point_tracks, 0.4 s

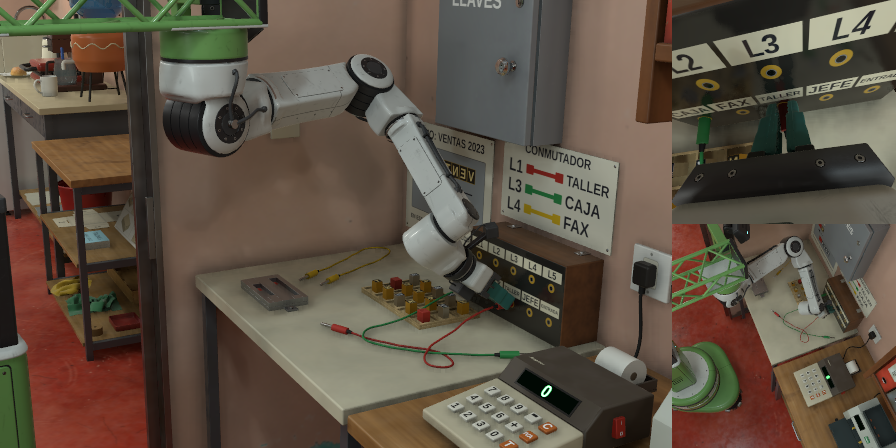R 322 144 1727, 70 51 51, 45 25 -86, 12. Base. Camera 664, 0 -96 -27
0: (463.1, 267.8, 1.666)
1: (496.9, 295.2, 1.741)
2: (507.1, 300.5, 1.713)
base: (0.000, 0.000, 0.000)

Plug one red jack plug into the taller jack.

0: (463.4, 268.1, 1.665)
1: (494.8, 293.5, 1.748)
2: (510.4, 301.7, 1.705)
